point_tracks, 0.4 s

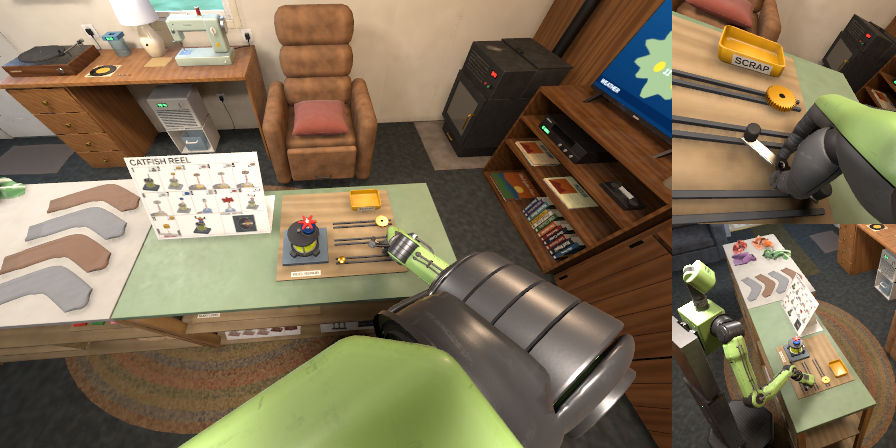R 176 83 832, -13 52 84, 33 -78 53, 6, tips 15 32 124, 16 61 126, 7 43 63, -10 42 56. Base. Head -31 56. Camera 759, 0 -56 -83
0: (395.8, 229.3, 0.731)
1: (383.3, 249.0, 0.825)
2: (384.9, 243.1, 0.839)
3: (0.015, 0.032, 0.124)
4: (0.016, 0.061, 0.126)
5: (0.007, 0.043, 0.063)
6: (-0.010, 0.042, 0.056)
base: (0.000, 0.000, 0.000)
head: (-0.539, 0.974)

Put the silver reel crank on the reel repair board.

0: (396.6, 227.5, 0.722)
1: (383.6, 248.1, 0.815)
2: (385.7, 241.1, 0.832)
3: (0.015, 0.030, 0.124)
4: (0.015, 0.065, 0.126)
5: (0.007, 0.043, 0.065)
6: (-0.010, 0.041, 0.060)
head: (-0.537, 0.973)
